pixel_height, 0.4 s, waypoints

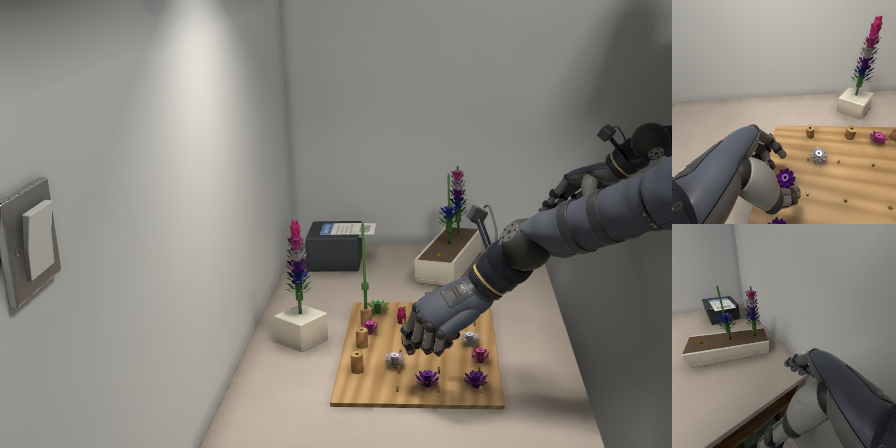R 441 548 1706, -45 86 -22, -49 -3 87, 96, tips 15 -12 123, 21 106 124, 4 106 125, -13 107 122, -28 104 102. L 114 578 1204, -15 90 40, 93 -1 36, 28, tips 15 -18 124, 15 -76 125, 6 -44 74, -10 -40 66, -22 -39 60. Camera 652, -1 30 95, 100 5 0

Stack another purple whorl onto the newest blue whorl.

R564216104500500500500t500500500i500500500 L427360052499498500499t500500500i500500500m500500499r500499500l500500500
